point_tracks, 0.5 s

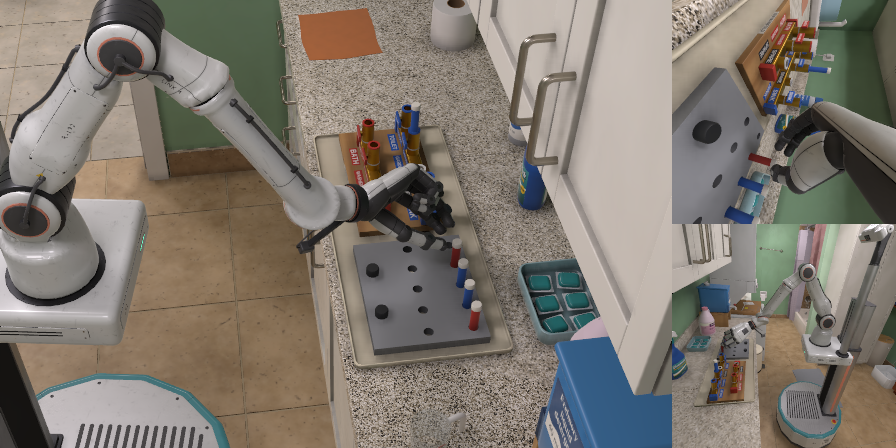R 186 15 1753, 82 51 26, 21 -69 69, 26, tips 21 43 176, 33 90 178, 9 90 178, -14 57 94, -30 55 85. Camera 1352, 0 -71 -71
0: (384.6, 197.1, 1.721)
1: (436.1, 240.3, 1.737)
2: (439.6, 222.7, 1.769)
3: (0.021, 0.043, 0.176)
4: (0.033, 0.090, 0.178)
5: (0.009, 0.090, 0.178)
6: (-0.014, 0.057, 0.094)
7: (-0.030, 0.055, 0.085)

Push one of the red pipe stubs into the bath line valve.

0: (399.9, 214.2, 1.743)
1: (450.9, 255.2, 1.761)
2: (453.5, 240.5, 1.787)
3: (0.021, 0.047, 0.176)
4: (0.033, 0.085, 0.178)
5: (0.009, 0.086, 0.178)
6: (-0.014, 0.058, 0.093)
